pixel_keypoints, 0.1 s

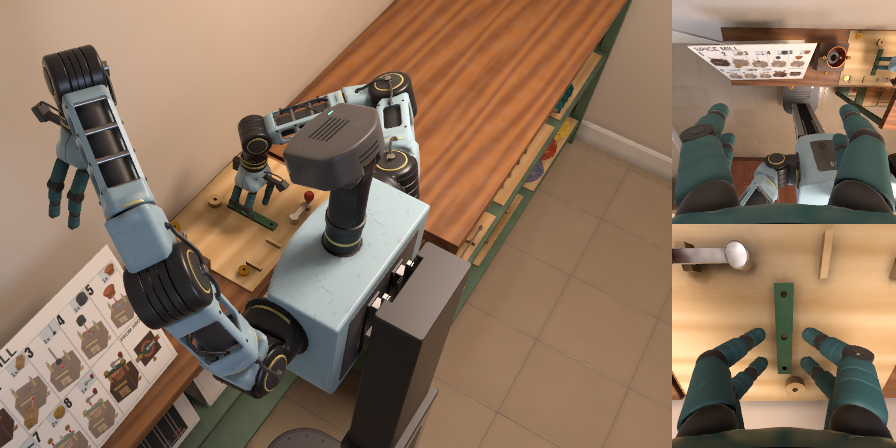R -195 -47 2027, -10 65 75, -51 62 -60, 37, tips 19 -27 131, 19 27 131, -19 27 131, -19 -27 131. L -364 -54 1309, -9 65 76, 51 -62 59, 112, tips 19 66 131, 19 -66 131, -19 -66 131, -19 66 131. Base. Camera 1572, 9 -65 -76

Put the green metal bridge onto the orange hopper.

R417425507424465507408490505t500500500i500501500m500500500r500499500 L249359500288408500229485500
